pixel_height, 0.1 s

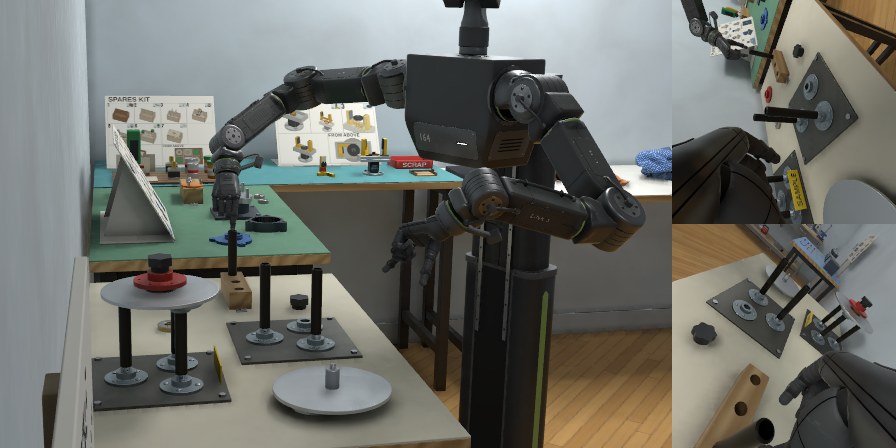R -230 484 2185, 0 100 0, 11 0 -99, 25, tips 12 13 105, 13 66 106, 5 36 62, -8 34 55, -18 33 50. L 131 448 1639, -46 82 -35, 60 0 -80, 61, tips 13 11 103, 13 -89 104, 5 -37 63, -8 -34 56, -18 -33 50. Base. Camera 649, 0 21 98, 100 -2 0

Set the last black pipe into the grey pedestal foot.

R231223162500498500500t500500500i500500500m500500500r500499499l500500500 L403273202500500500501t500500500i500500500m500500500r499500500l500500500 B500500500
